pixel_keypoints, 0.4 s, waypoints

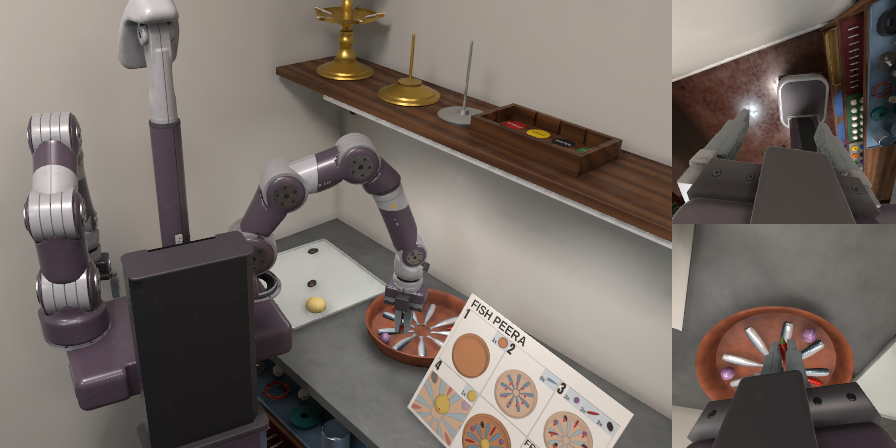R 164 252 1702, -4 87 50, -93 -21 29, 11. L -579 187 1659, -2 88 48, 98 -7 19, 94. Base. Camera 1118, 3 -88 -48

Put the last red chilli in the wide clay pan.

R576607493576669493566666493 L252551500284611500234618500 B500500500
